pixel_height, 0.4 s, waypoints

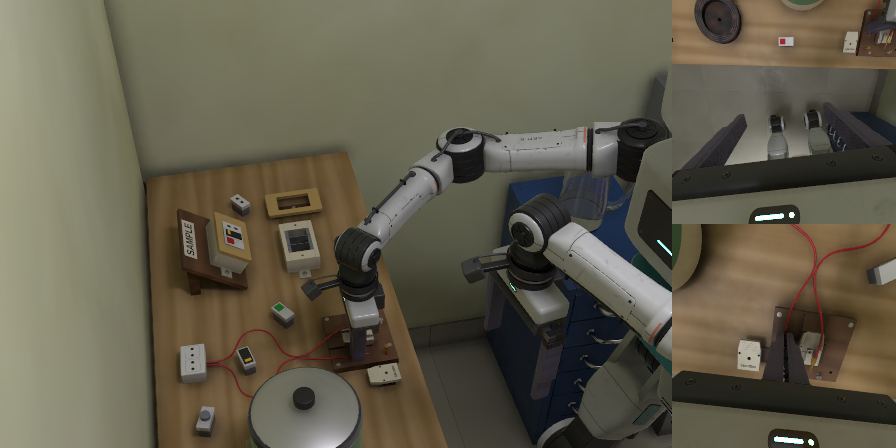R 15 1233 1034, 0 100 0, -19 0 98, 3. L 243 990 821, 0 100 0, -35 0 94, 128. Camera 1259, -1 66 75, 100 2 0

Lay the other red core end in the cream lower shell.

R364341052494500536497 L514354269
